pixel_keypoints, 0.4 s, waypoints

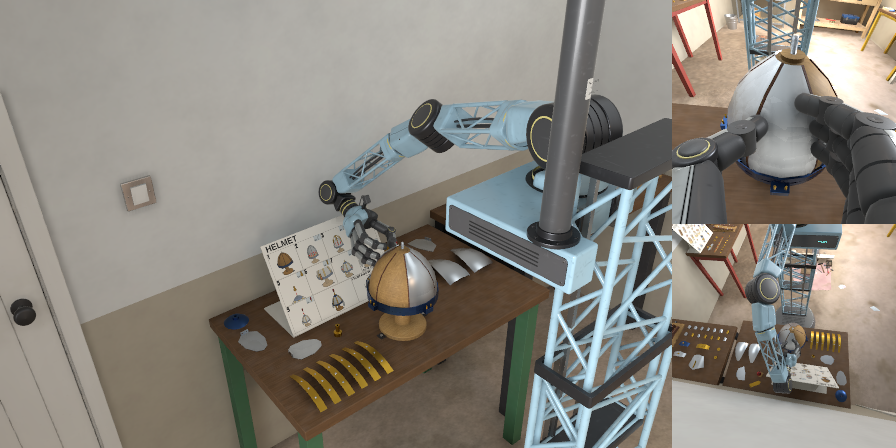R 149 77 1813, 55 66 -51, -81 29 -51, 45, tips 0 -30 175, 30 19 176, 0 39 179, -30 45 178. Base. Camera 1200, -6 -87 -49

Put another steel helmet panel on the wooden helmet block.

R525498500558529504536543497t500482500i500524502m500506499r500498500 B500500500
